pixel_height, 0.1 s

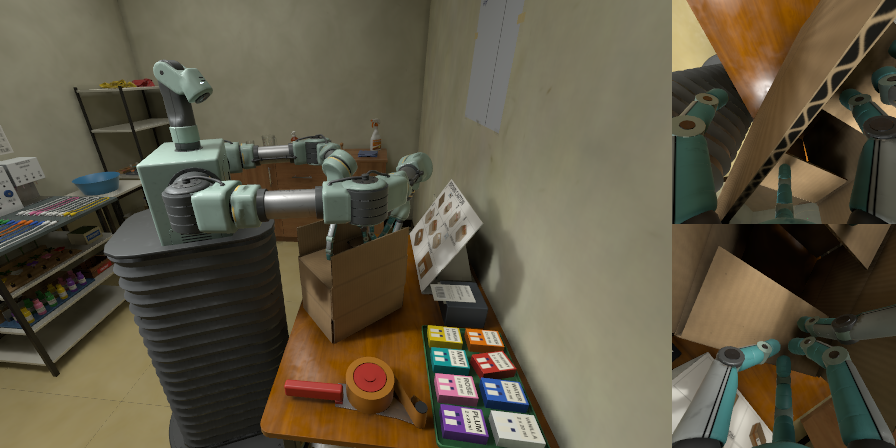R 119 456 827, -39 92 -1, -48 -20 85, 12, tips 0 -14 147, 13 7 147, -12 7 146. L -1 460 810, -1 100 -1, 100 1 6, 134, tips 0 75 147, 66 -38 147, -65 -36 147. Base. Camera 662, -1 44 90, 100 3 0

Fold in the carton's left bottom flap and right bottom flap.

R379239202500500500509t500489504i501500500m497502501 L340244198501500500485i500500500m506504502 B500500500
